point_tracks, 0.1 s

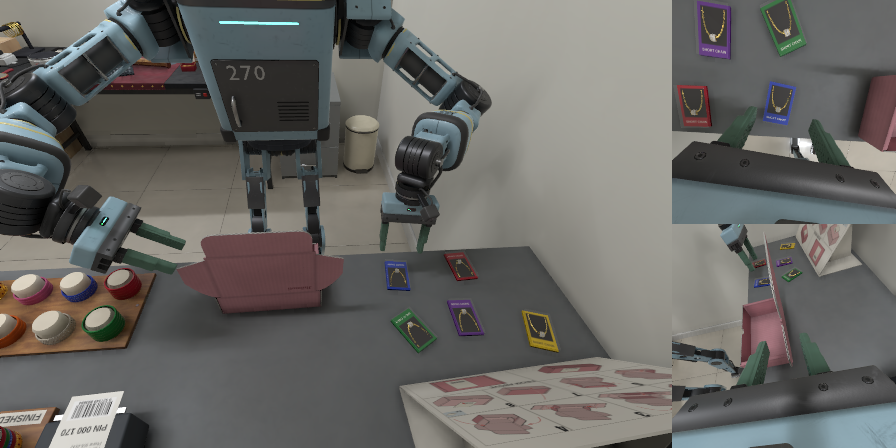R -280 53 519, 79 40 47, 9 68 -72, 44. L 148 49 689, -5 85 52, -100 -6 1, 74. Base. Camera 1374, 3 -72 -69
0: (89.5, 226.4, 0.463)
1: (176.9, 240.4, 0.542)
2: (165.6, 268.6, 0.496)
10: (409.7, 197.4, 0.626)
11: (379.8, 243.4, 0.690)
12: (421.0, 245.9, 0.689)
base: (0.000, 0.000, 0.000)

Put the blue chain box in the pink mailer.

0: (89.6, 226.7, 0.464)
1: (176.9, 240.6, 0.543)
2: (165.6, 268.8, 0.497)
10: (407.6, 214.4, 0.657)
11: (379.3, 257.1, 0.720)
12: (418.7, 259.2, 0.720)
